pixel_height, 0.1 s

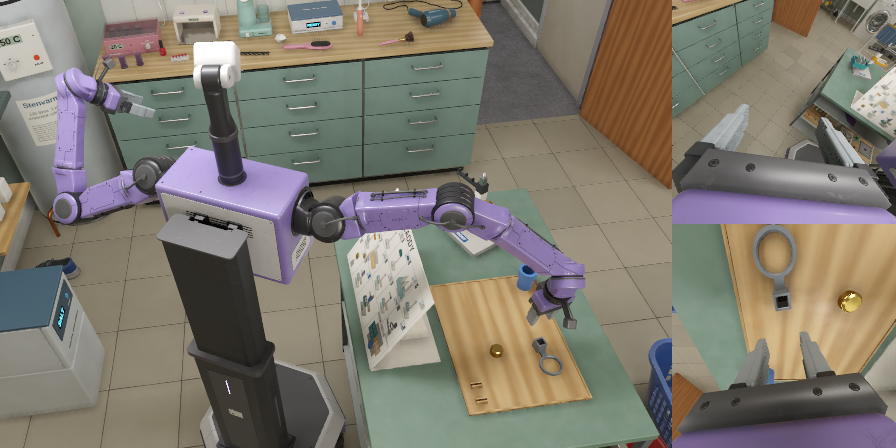R 504 1319 964, -6 98 17, -94 0 -35, 44. L -601 1000 1518, 69 62 39, 56 -10 -82, 94. Base. Camera 1419, -2 70 71, 100 3 0

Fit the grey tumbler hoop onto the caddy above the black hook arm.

R543330083500502500500 L143106419 B500500500
